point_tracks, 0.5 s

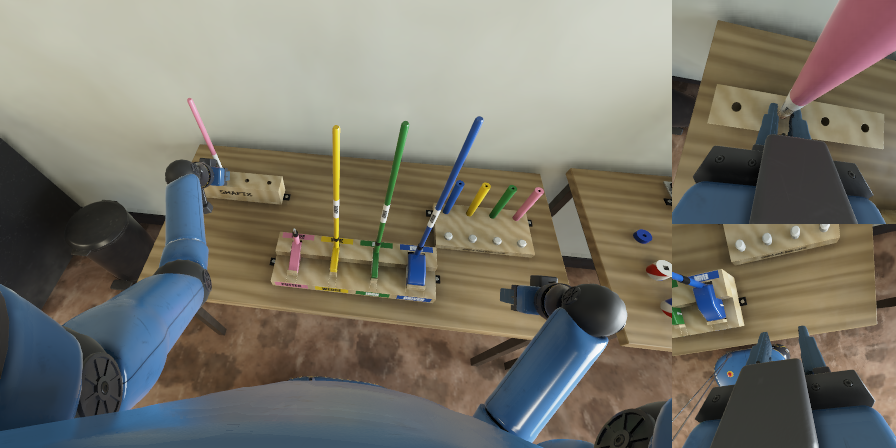R 387 155 707, 4 13 99, 99 10 -6, 41. L -345 -147 1001, 7 -15 99, 99 10 -6, 19. Base. Camera 872, 0 -52 -85
0: (549.8, 301.3, 0.588)
1: (501.7, 294.0, 0.709)
2: (530.7, 297.1, 0.705)
10: (202.4, 174.5, 0.883)
11: (227.3, 174.9, 1.000)
12: (214.6, 173.7, 1.002)
base: (0.000, 0.000, 0.000)

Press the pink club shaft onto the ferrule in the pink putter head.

10: (199.6, 168.9, 0.865)
11: (222.1, 169.8, 0.982)
12: (215.5, 169.2, 0.984)
